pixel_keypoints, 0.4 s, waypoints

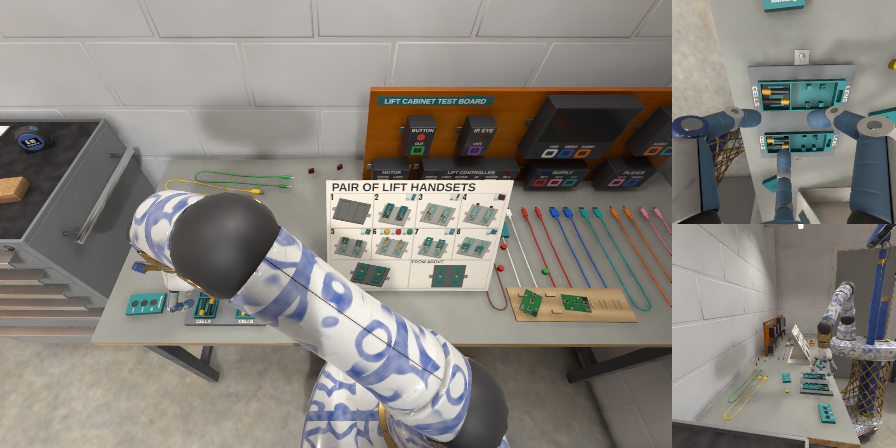R -312 155 748, 0 56 83, 52 -71 48, 56, tips 0 -36 137, 31 19 137, -31 18 137. Base. Camera 794, 0 -58 -82

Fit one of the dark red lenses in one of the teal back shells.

R346562503356615505377579500t500500500i499500500m501500500 B562567502
